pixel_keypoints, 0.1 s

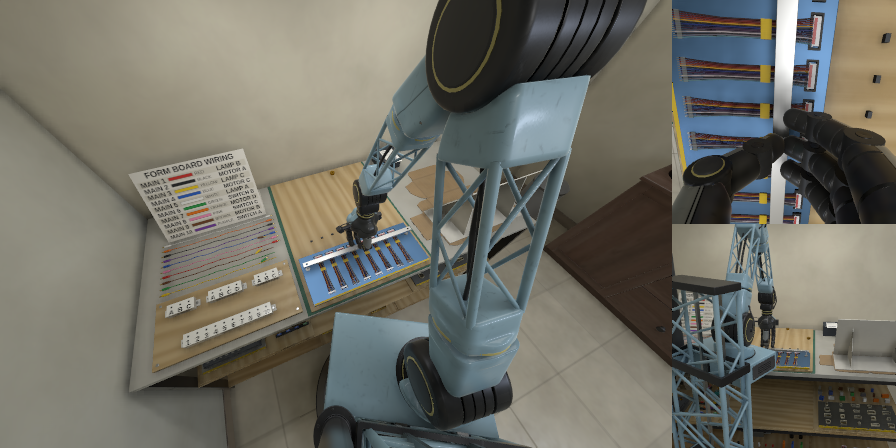R 93 70 875, -2 60 80, -38 -75 55, 0, tips 0 -11 175, 30 8 177, 0 8 178, -30 8 178. Base. Head 7 54. Camera 828, 0 -59 -81

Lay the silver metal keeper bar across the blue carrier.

R526499503t500523488i500489495m500487494r500488494 B500500500
